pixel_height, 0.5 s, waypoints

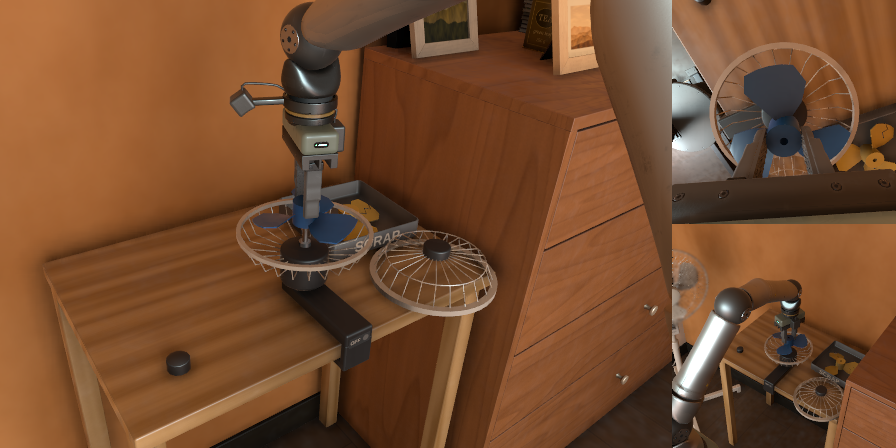R -20 364 703, 0 100 0, -30 0 95, 36. Camera 521, 3 49 87, 100 -6 0

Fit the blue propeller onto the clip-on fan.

R305202154499500500490
